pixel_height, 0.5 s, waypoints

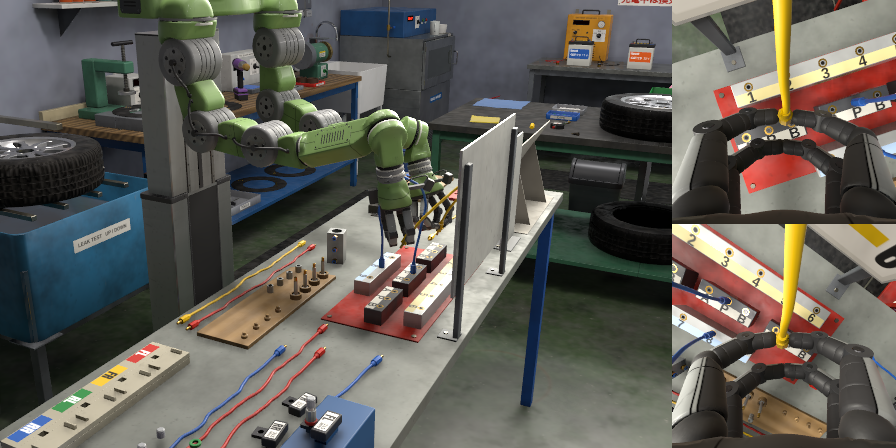R 143 557 1441, 16 99 3, 11 1 -99, 9, tips 20 -13 131, 18 11 131, -18 5 129, -18 -5 129. L 258 614 1678, 26 92 -28, -72 -1 -69, 9, tips 18 13 130, 18 -12 130, -18 -6 129, -18 5 129. Base. Camera 720, 0 34 94, 100 -1 0

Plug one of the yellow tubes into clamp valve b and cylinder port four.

R411247153500495499492t499519486i499471476m500475479r500524480 L432244070497486496491t500483488i499525481m500522482r500477481 B500499500
